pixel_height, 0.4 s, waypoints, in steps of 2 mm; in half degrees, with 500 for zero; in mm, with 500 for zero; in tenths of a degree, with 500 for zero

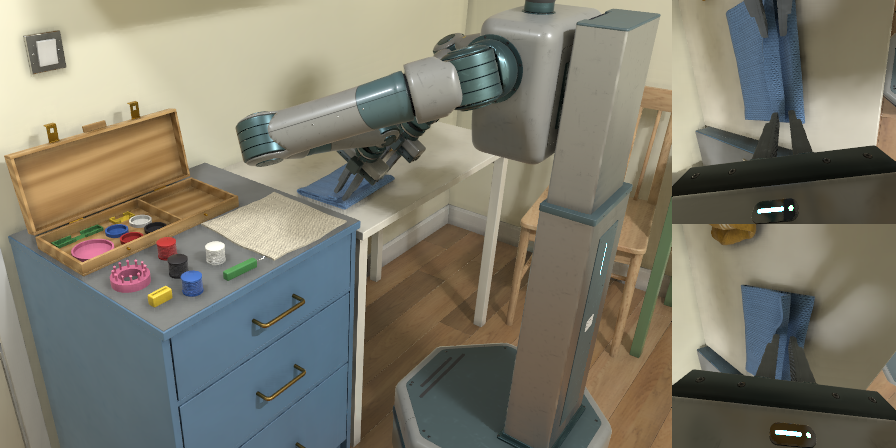R 114 746 1746, -51 83 22, 66 54 -52, 18. L 27 745 1623, -34 84 43, 71 53 -47, 18. Base. Camera 1548, 0 46 89, 100 -1 0

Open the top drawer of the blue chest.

R384176402485499479500 L354193403483502480500 B500500500
